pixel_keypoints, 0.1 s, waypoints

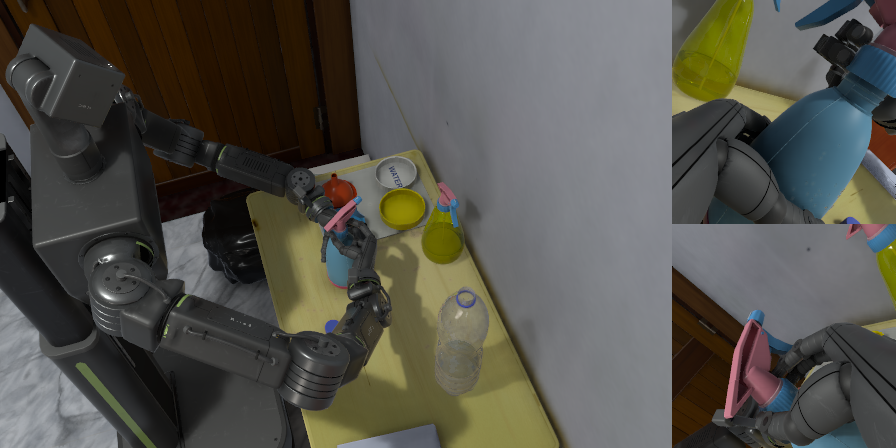R 11 12 1479, -69 -55 48, 72 -58 38, 28, tips 14 18 104, 20 58 105, 6 59 105, -8 36 47, -18 35 43. L 19 71 1561, 2 94 -35, -100 5 7, 72, tips 13 5 104, 18 -82 106, 4 -78 105, -10 -80 102, -23 -78 91. Base. Camera 2083, -8 -58 -81

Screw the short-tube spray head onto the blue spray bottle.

R546559503499516505511501500t501521494i499491498m499490497r500499501l501499501 L506471499490549499526547500t501475501i500508501m500506500r500503500l500500500 B500500500
